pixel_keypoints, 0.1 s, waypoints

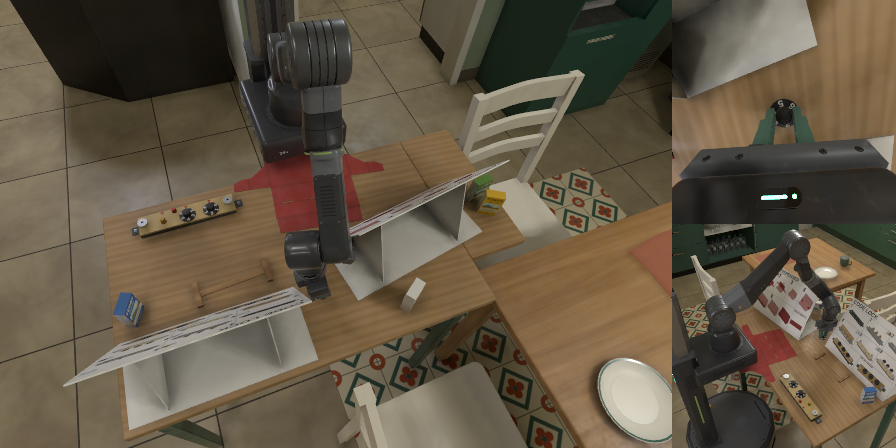R -37 162 1022, 13 49 86, 26 82 -51, 23. Base. Camera 1770, 4 -54 -84

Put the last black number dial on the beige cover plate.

R476566499483589493485600505 B500500499
